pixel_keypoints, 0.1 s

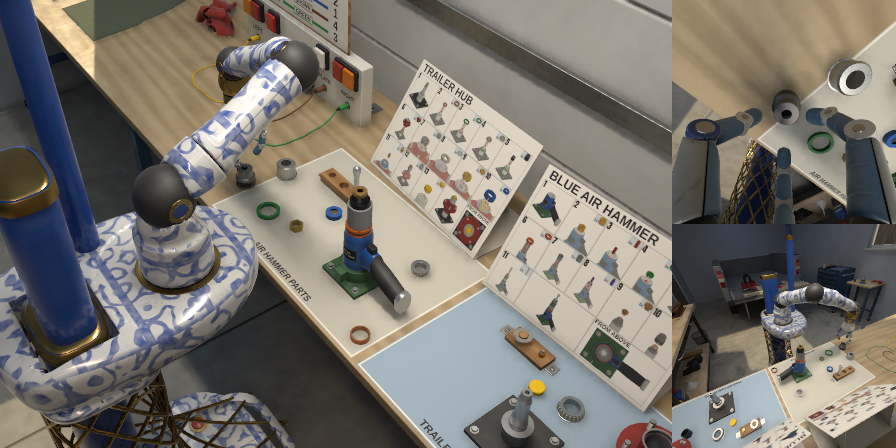R -232 -174 1854, -1 73 68, 79 43 -45, 57, tips 0 -37 146, 32 18 147, -32 18 147. Base. Camera 1231, 0 -73 -68

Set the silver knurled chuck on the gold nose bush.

R402333501395385501416402503t500500500i500500500m500500500 B500500500
